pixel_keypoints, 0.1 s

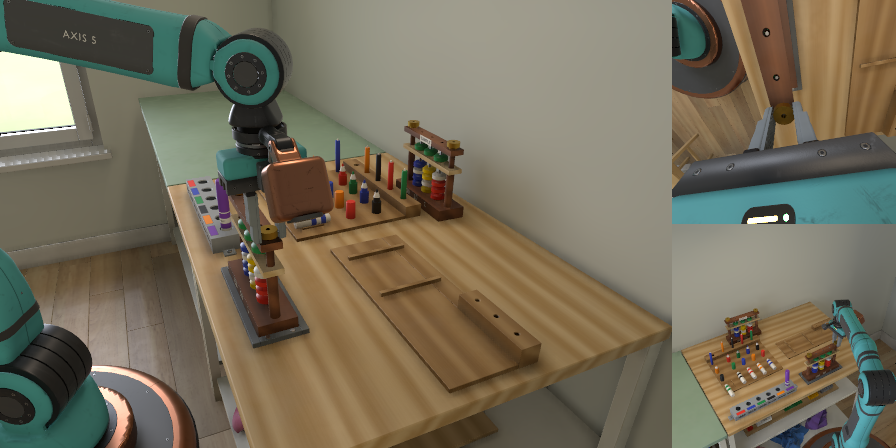R -96 10 703, 1 89 45, 90 -21 38, 25. Base. Camera 1258, -1 -89 -45

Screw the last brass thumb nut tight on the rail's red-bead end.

R425387501425508515439509487 B500500500
